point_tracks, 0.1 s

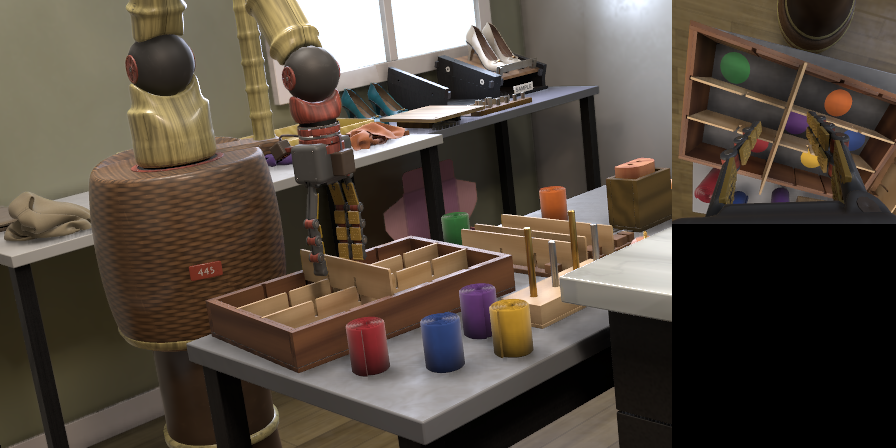R 0 48 1572, 13 97 23, 56 -26 79, 74. Camera 498, -14 -96 -23
0: (324.6, 178.0, 1.545)
1: (317.5, 263.6, 1.535)
2: (351.9, 246.1, 1.609)

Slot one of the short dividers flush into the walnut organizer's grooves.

0: (325.0, 175.2, 1.540)
1: (317.3, 264.8, 1.512)
2: (352.8, 240.2, 1.624)
